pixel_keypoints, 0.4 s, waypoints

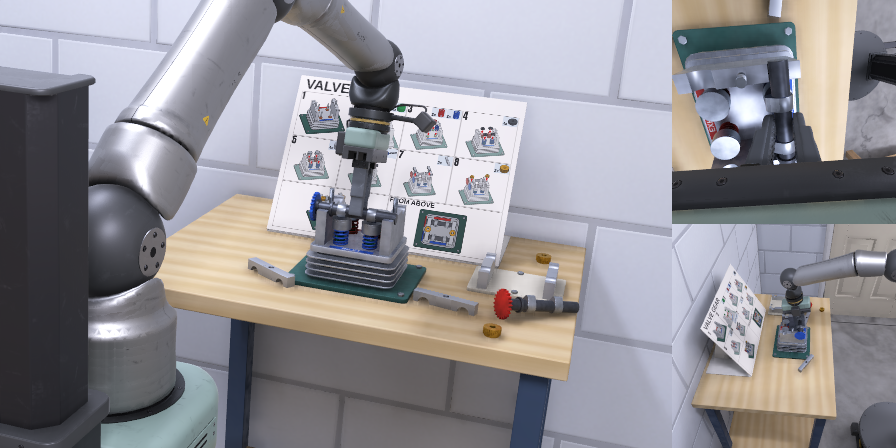R 35 -25 1519, -14 99 9, -25 5 -97, 17. Camera 545, 8 -95 -29

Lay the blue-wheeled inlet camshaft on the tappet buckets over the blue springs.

R527363476523472493519478505
